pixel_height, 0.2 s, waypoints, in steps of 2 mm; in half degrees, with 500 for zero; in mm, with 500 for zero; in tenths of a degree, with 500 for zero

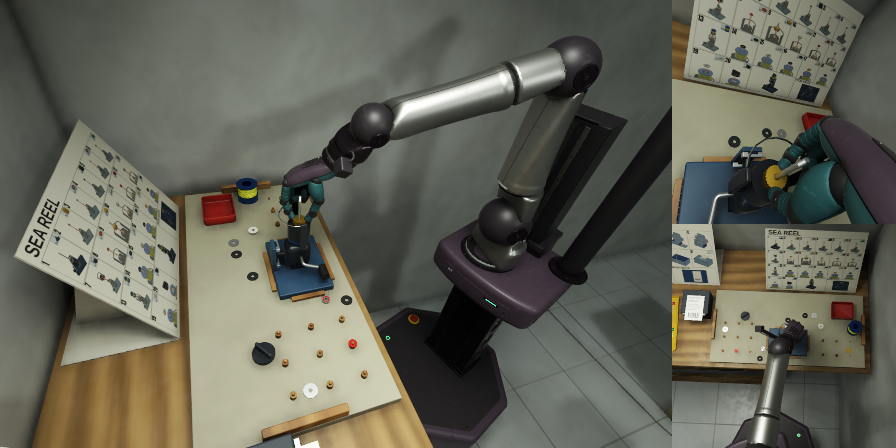R -31 456 562, -2 100 -7, -98 0 21, 8, tips 14 31 123, 16 65 125, 7 44 64, -10 41 58, -21 40 52. Base. Camera 1484, 6 64 77, 100 -9 0

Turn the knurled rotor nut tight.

R300215515502543502492t502505498i500494498m500500499r500500499l500500500 B500500500
